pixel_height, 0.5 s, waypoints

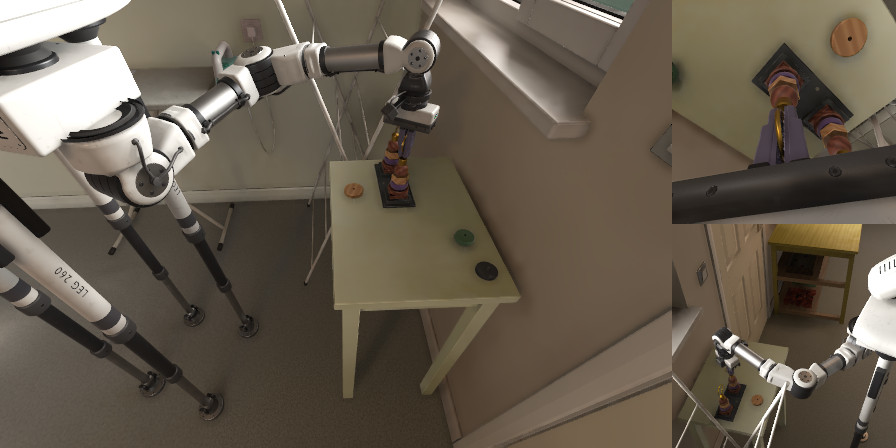R 162 426 649, 0 100 0, -85 0 52, 4. Base. Camera 580, -1 73 69, 100 2 0

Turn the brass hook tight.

R403151154499616500496 B500500500
